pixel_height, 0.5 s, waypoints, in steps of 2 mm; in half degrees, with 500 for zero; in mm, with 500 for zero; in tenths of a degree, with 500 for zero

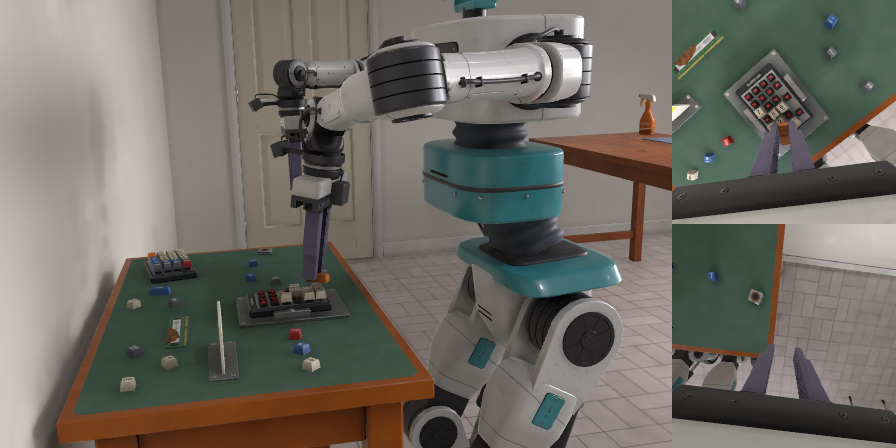R -103 269 1592, 0 100 0, -15 0 99, 33. L -52 333 1118, -14 99 4, 35 1 94, 16. Base. Camera 1181, -1 22 98, 100 4 0

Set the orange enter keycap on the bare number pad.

R295186456500500500500 L303268421500439500498 B500500500
